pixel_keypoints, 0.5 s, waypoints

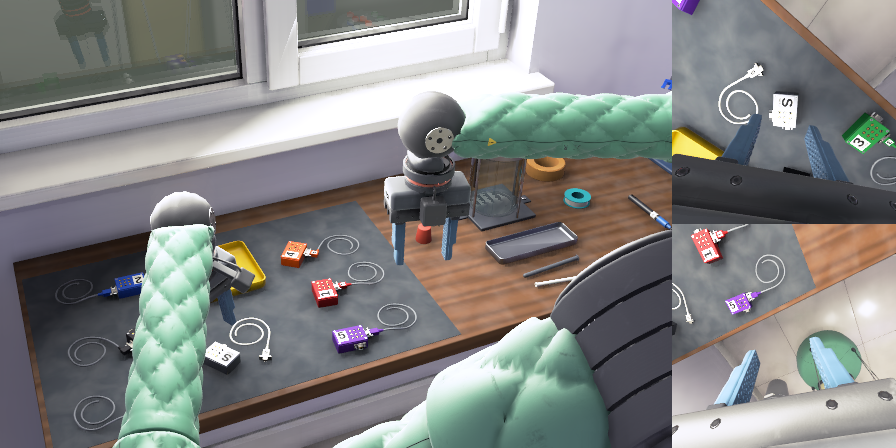R 126 41 1224, 0 82 58, 99 -10 13, 60. L -187 159 1291, 10 77 63, -67 53 -53, 52. Camera 951, 0 -82 -58

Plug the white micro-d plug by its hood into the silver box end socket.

R590436500 L381570505373683495403642504
